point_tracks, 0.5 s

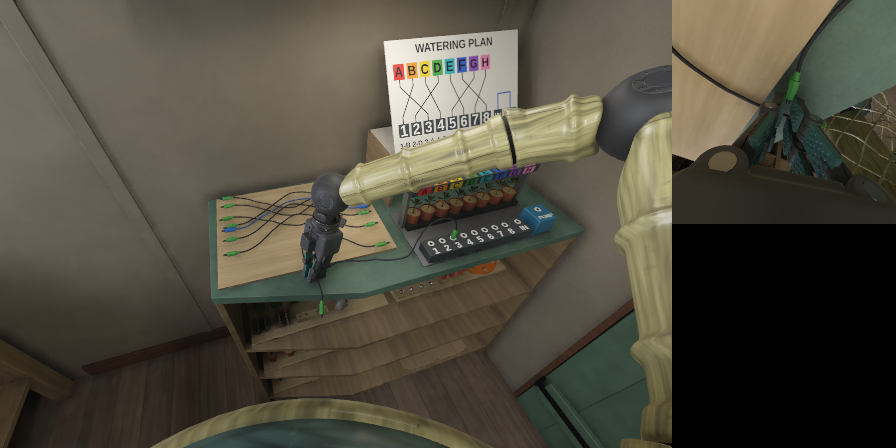R -54 120 758, -20 79 58, 59 56 -58, 10. Base. Camera 1520, 0 -72 -70
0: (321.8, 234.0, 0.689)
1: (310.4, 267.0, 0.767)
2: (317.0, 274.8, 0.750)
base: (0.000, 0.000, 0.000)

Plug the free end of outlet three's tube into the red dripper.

0: (319.2, 221.9, 0.693)
1: (309.0, 256.4, 0.770)
2: (312.8, 261.8, 0.757)
